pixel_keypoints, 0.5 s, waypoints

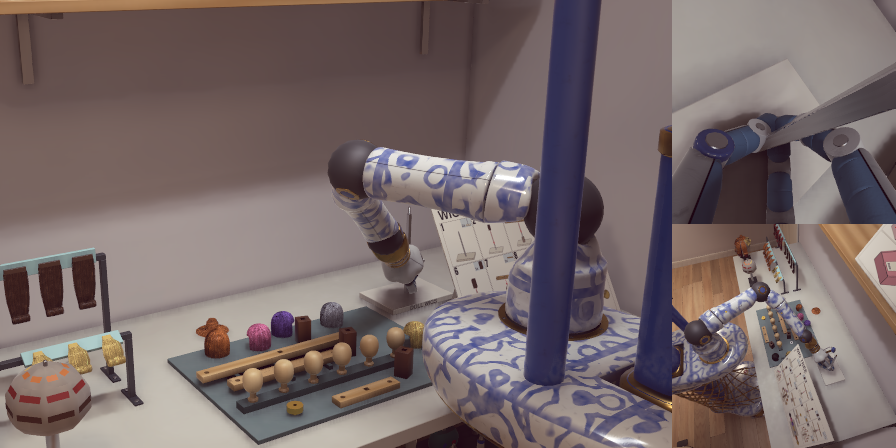R 169 123 1940, 29 40 87, 92 13 -37, 0, tips 0 -12 150, 6 -4 145, -4 -3 145. Base. Camera 747, 1 -95 -30

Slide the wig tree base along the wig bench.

R571561490572588494596593486t500535478i470490475m529488474 B500500500
